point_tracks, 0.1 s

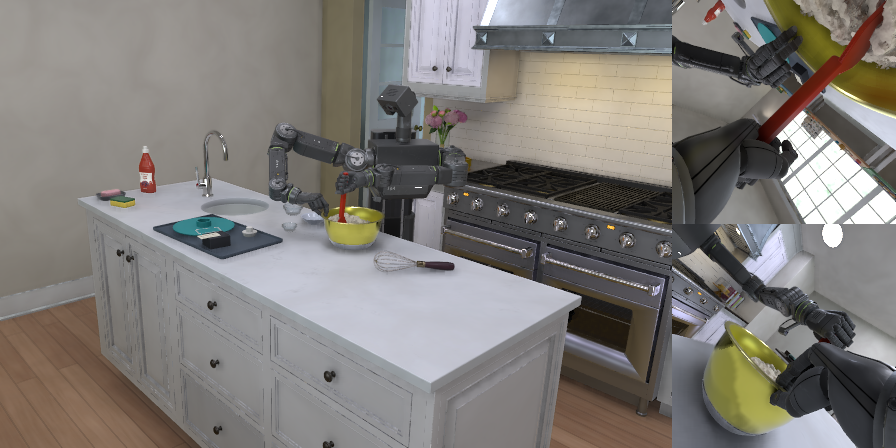R -41 -36 2182, 56 83 4, 76 -50 -42, 0, tips 13 30 104, 19 40 104, 5 43 104, -8 37 47, -18 35 42. L 11 -120 2038, -40 29 -87, 91 9 -40, 0, tips 29 -55 86, 17 -35 53, 5 -34 53, -9 -31 49, -18 -31 46. Base. Camera 711, 2 -96 -29
0: (305.6, 186.2, 2.178)
1: (321.9, 214.6, 2.187)
2: (326.0, 211.8, 2.178)
3: (0.013, 0.030, 0.104)
4: (0.019, 0.040, 0.104)
5: (0.005, 0.043, 0.104)
6: (-0.008, 0.037, 0.047)
7: (-0.018, 0.035, 0.042)
10: (351.6, 180.0, 2.142)
11: (341.0, 188.2, 2.034)
12: (335.7, 187.9, 2.042)
13: (0.029, -0.055, 0.086)
14: (0.017, -0.035, 0.053)
15: (0.005, -0.034, 0.053)
16: (-0.009, -0.031, 0.049)
17: (-0.018, -0.031, 0.046)
base: (0.000, 0.000, 0.000)

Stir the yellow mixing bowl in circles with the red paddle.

0: (305.7, 186.1, 2.178)
1: (322.2, 214.4, 2.187)
2: (326.2, 211.7, 2.178)
3: (0.023, 0.061, 0.089)
4: (0.015, 0.023, 0.094)
5: (0.003, 0.028, 0.094)
10: (366.8, 182.7, 2.110)
11: (356.2, 190.7, 2.003)
12: (350.8, 190.3, 2.011)
14: (0.017, -0.036, 0.052)
15: (0.004, -0.035, 0.054)
16: (-0.008, -0.033, 0.048)
17: (-0.019, -0.036, 0.042)
